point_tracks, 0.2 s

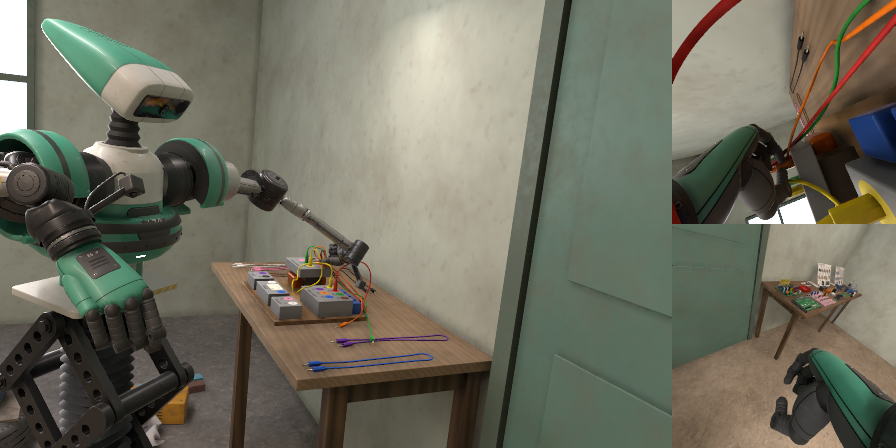R -239 151 659, 9 92 38, 77 18 -62, 10, tips 17 29 106, 18 65 108, 7 44 74, -10 40 66, -21 39 59. L -46 129 1831, -84 21 50, -48 14 -87, 0, tips 15 -38 105, 18 -58 109, 6 -45 63, -10 -43 56, -22 -42 51. Base. Camera 545, 9 -98 -16
0: (114.0, 258.6, 0.613)
1: (131.8, 342.7, 0.668)
2: (145.2, 350.7, 0.649)
3: (0.017, 0.029, 0.106)
4: (0.018, 0.065, 0.108)
5: (0.007, 0.044, 0.074)
6: (-0.010, 0.040, 0.066)
7: (-0.021, 0.039, 0.059)
10: (351.8, 254.5, 1.771)
11: (320.0, 261.6, 1.823)
12: (323.0, 260.4, 1.840)
13: (0.015, -0.038, 0.105)
14: (0.018, -0.058, 0.109)
15: (0.006, -0.045, 0.063)
16: (-0.010, -0.043, 0.056)
17: (-0.022, -0.042, 0.051)
base: (0.000, 0.000, 0.000)

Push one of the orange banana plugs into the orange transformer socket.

0: (114.1, 258.7, 0.613)
1: (131.9, 342.9, 0.668)
2: (145.3, 350.9, 0.650)
4: (0.017, 0.066, 0.108)
5: (0.007, 0.044, 0.073)
7: (-0.022, 0.039, 0.060)
10: (351.8, 254.7, 1.771)
11: (320.0, 261.7, 1.823)
12: (323.0, 260.5, 1.840)
13: (0.019, -0.049, 0.098)
14: (0.021, -0.044, 0.099)
15: (0.006, -0.044, 0.067)
16: (-0.010, -0.041, 0.060)
17: (-0.021, -0.041, 0.051)
